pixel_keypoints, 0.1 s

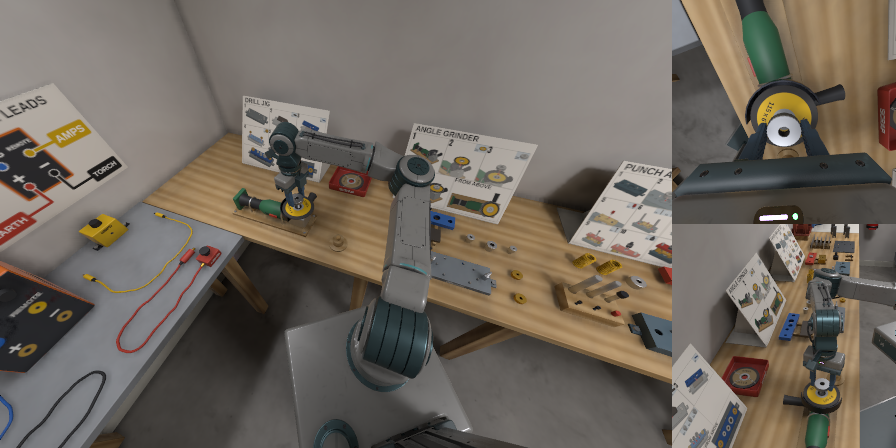R -138 -90 781, 0 62 78, 54 -66 53, 47. Camera 700, 0 -62 -79

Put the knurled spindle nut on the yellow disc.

R454421505455469508465454501
